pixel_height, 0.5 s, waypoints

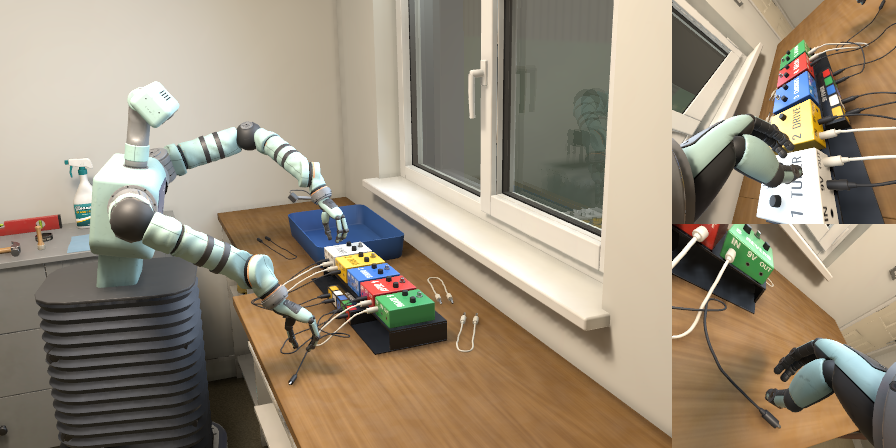R -115 733 1509, 0 100 0, 96 0 -29, 20, tips 13 23 104, 20 56 105, 6 56 105. L -39 650 2039, 0 100 0, -77 0 64, 20, tips 13 -23 105, 20 -56 105, 5 -56 105. Base. Camera 804, -2 29 96, 100 5 0

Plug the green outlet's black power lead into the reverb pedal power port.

R293367028499500500499t500500500i500500500m500501501 L333236154500500500499t500500500i500500500m500500500 B500500500
